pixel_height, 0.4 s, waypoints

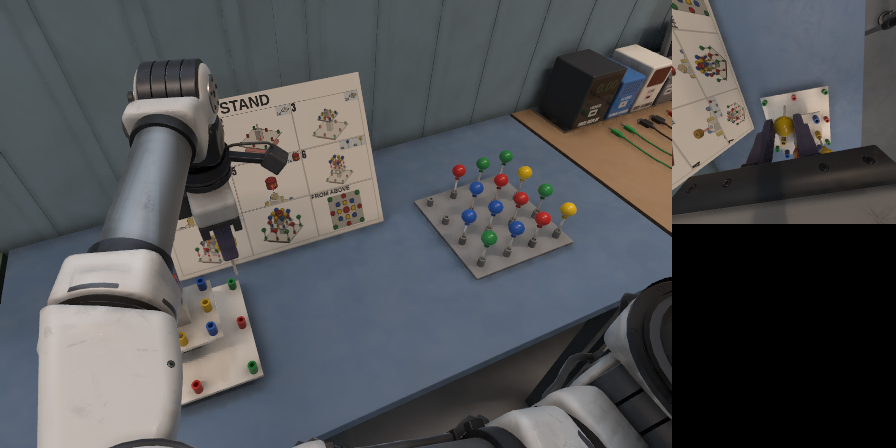R -157 428 382, 0 100 4, 38 3 -92, 27. Base. Camera 636, -1 72 70, 100 2 0

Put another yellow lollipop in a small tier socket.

R189266199500497500497 B500500500
